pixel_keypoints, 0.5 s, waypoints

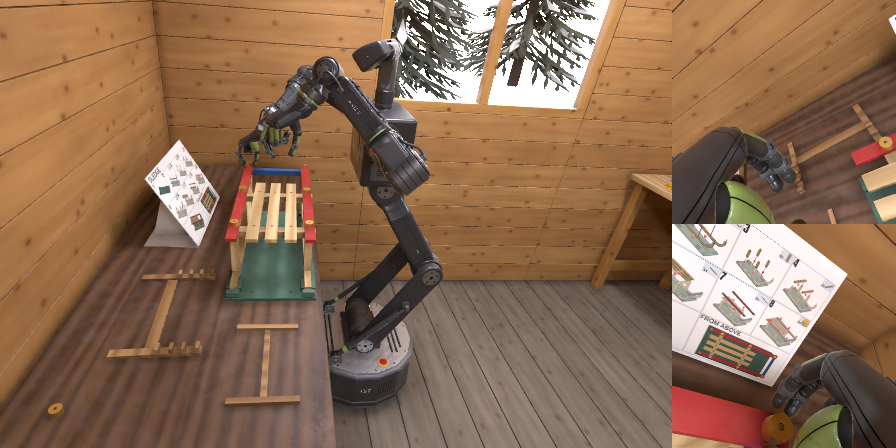R -358 -256 1676, -6 87 49, -98 -16 16, 31, tips 15 23 124, 24 70 125, 6 70 125, -10 40 66, -21 39 60. L -138 -183 1037, -8 87 48, 96 -6 27, 33, tips 16 -23 124, 24 -71 126, 7 -71 125, -10 -40 66, -21 -39 60. Base. Camera 831, 7 -87 -48

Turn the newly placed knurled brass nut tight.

R411363501419404513406408489t500500500i500500500m500501500r500500499l500500500 L446320500456391501433391499t500500501i500500500m500499501r500500499l500500500 B500500500
